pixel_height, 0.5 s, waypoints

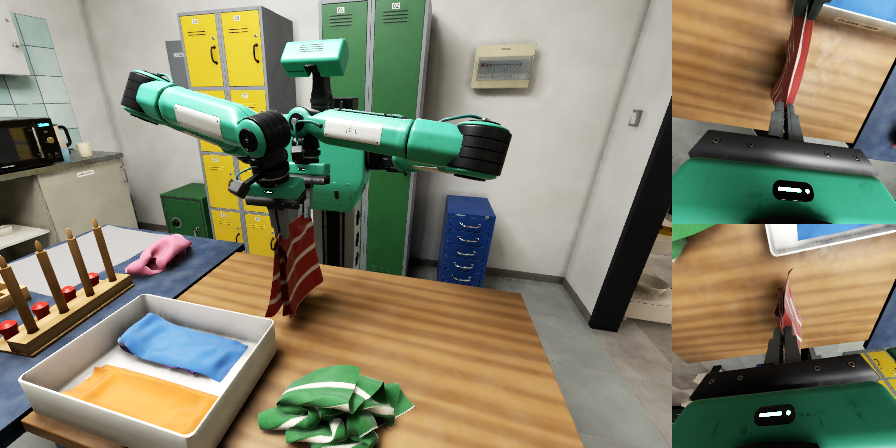R -115 269 613, 5 98 17, -96 1 27, 4. L -78 267 729, -4 99 -16, -96 0 28, 3. Base. Camera 516, 0 38 93, 100 0 0

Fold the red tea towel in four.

R288248208501500503496 L309227208502501504497 B500500500
